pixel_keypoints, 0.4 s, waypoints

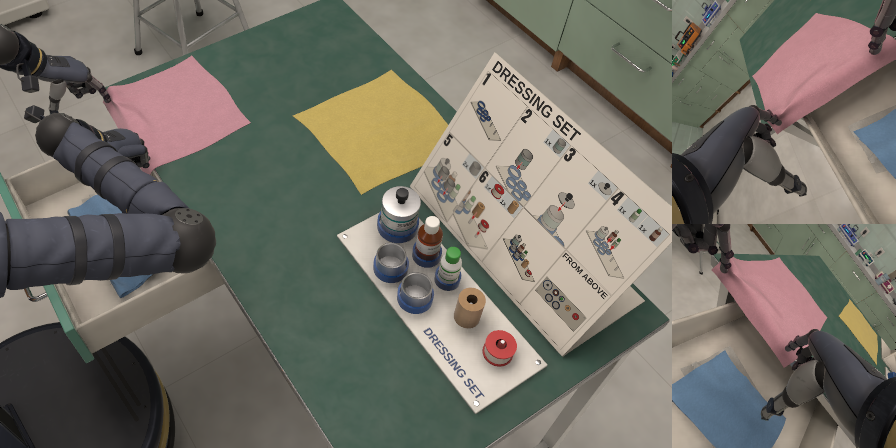R -405 -101 1372, -2 60 80, 60 -63 49, 68, tips 15 -12 123, 16 98 126, 6 44 74, -10 40 66, -21 39 60. L -529 -242 1476, -5 60 80, -84 41 -36, 70, tips 15 12 123, 15 -103 124, 6 -44 74, -10 -40 66, -21 -39 59. Base. Camera 1895, 0 -58 -82

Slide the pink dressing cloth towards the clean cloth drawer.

R278357503276442503307404501t500500500i501501500m500499500r500500499l500501500 L235256501226335501272311502t500500500i501478489m500500499r500500500l500500500 B500500500
